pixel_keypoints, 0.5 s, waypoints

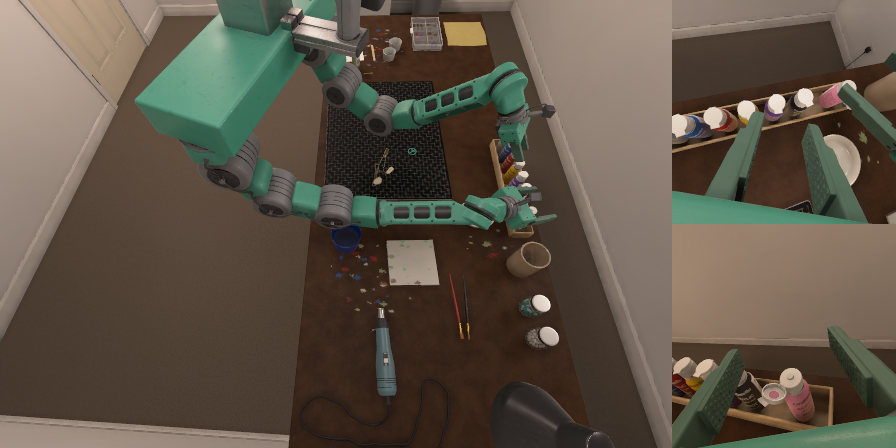R 590 -59 892, 92 -12 37, 29 85 -44, 86. L 555 -206 925, 53 61 59, -49 79 -37, 39. Base. Camera 948, -4 -45 -89

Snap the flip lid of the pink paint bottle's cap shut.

R664489575683464568701503575 L676348501 B500500500
